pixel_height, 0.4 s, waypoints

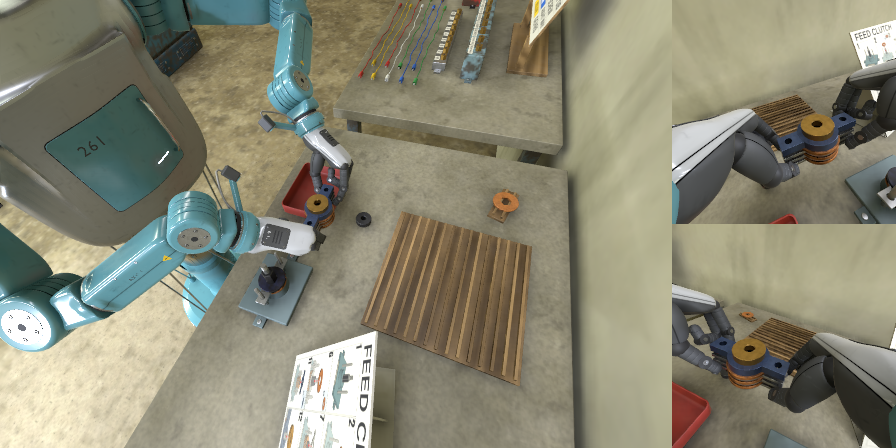R -92 495 303, 19 87 46, 93 -1 -36, 7, tips 15 31 124, 15 61 125, 7 44 63. L -58 495 396, -17 87 -47, -93 2 36, 6, tips 15 -32 124, 15 -62 125, 7 -44 63. Base. Camera 638, -7 83 55, 100 9 0

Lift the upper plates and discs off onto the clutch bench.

R345216120500500499493t504534484i507468483m500500500 L360181120500500500494t504466484i506531484m500500500 B500500500
